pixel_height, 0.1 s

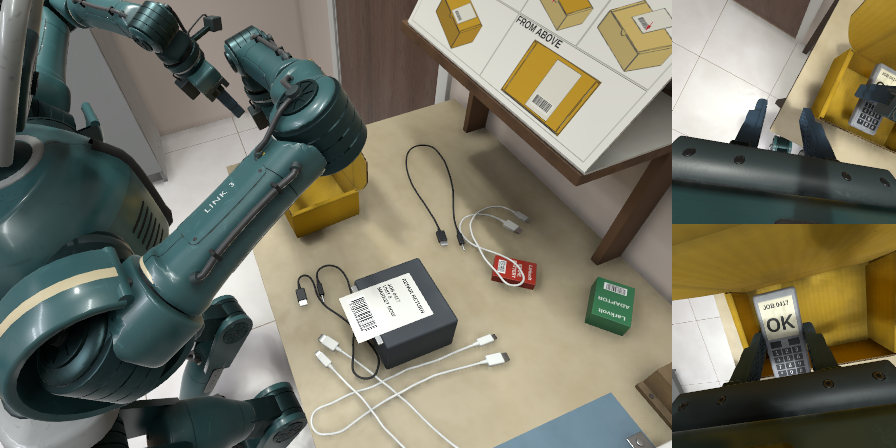R -124 529 669, 19 98 8, 42 0 -91, 45. L -250 485 754, 34 91 26, 60 0 -80, 40. Base. Camera 624, -6 75 66, 100 8 0

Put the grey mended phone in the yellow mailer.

R294146089501500500495 L231104139500500500500 B500500500
